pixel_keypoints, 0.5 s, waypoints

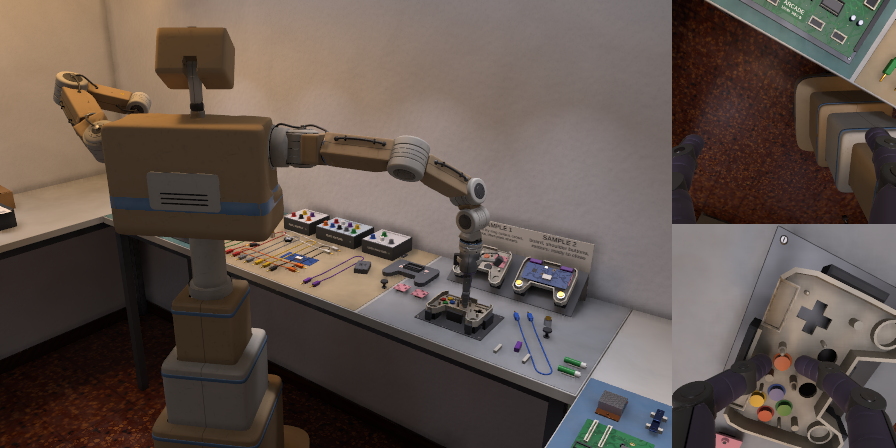R 355 208 1581, 0 94 35, -28 33 -90, 18, tips 0 -18 146, 0 16 147. L -631 -99 1967, 0 94 35, 99 5 -14, 126, tips 0 75 146, 0 -74 147. Base. Camera 793, 0 -94 -35

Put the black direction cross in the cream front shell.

R625536502623588510621603495t500486500i500514500 L311404500335457500295454500 B500500500
